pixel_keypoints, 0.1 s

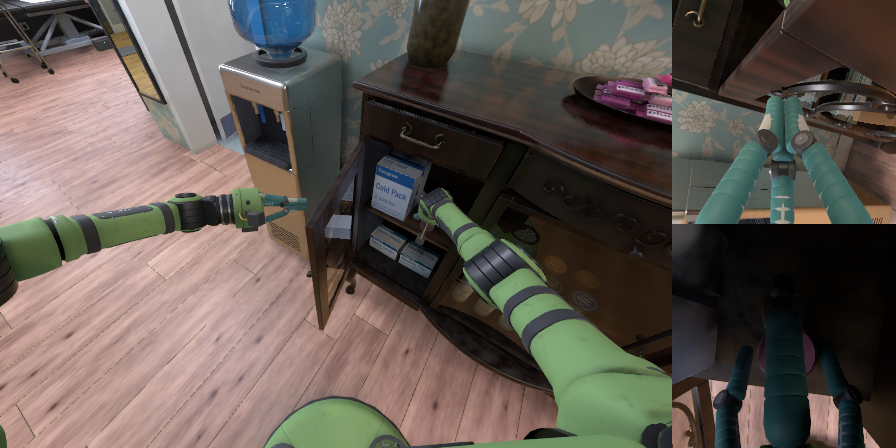R 316 -28 879, 28 10 95, 95 -17 -26, 70. L -78 -46 602, 93 -10 37, 17 97 -15, 2. Camera 1300, 0 -66 -76

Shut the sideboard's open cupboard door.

R596478486 L410475500466474501464464499
